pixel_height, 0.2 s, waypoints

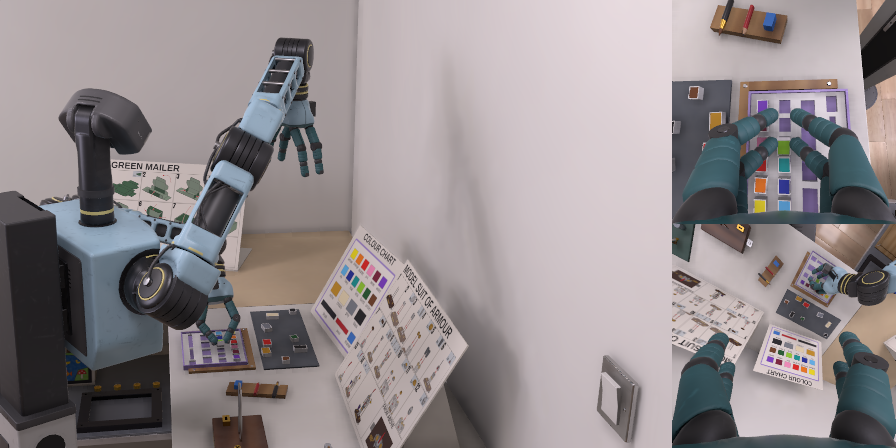R -78 468 1845, 0 100 0, -63 0 78, 112, tips 19 -66 131, 19 66 131, -19 66 131, -19 -66 131. L -238 884 1882, 17 85 -49, -98 9 -18, 11, tips 19 14 131, 19 -14 131, -19 -14 131, -19 14 131. Base. Camera 931, 1 31 95, 100 -2 0

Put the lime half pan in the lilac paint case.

R292162463500500500500t500500500i500500500m500500500r500500500 L219336047500500500499t500499500i500500500m500506498r500495498 B500500500
